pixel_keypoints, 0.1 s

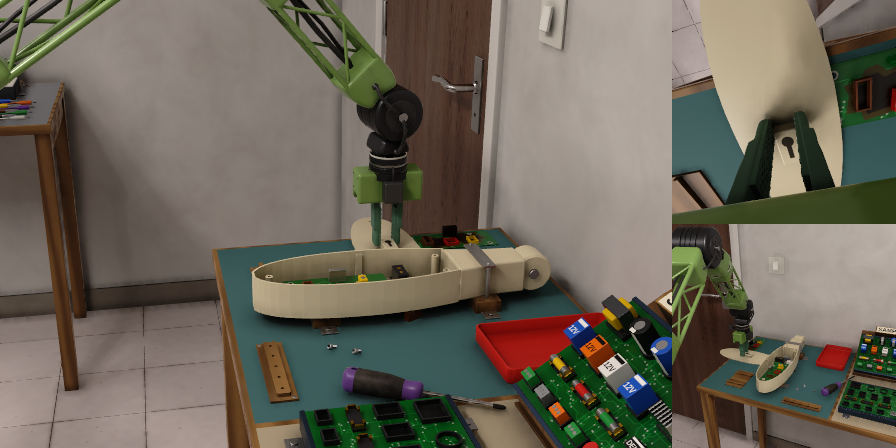R 87 35 1597, 0 93 38, 98 -7 19, 23. Base. Camera 1414, 0 -93 -36

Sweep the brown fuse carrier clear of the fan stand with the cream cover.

R550433498544530500554529497
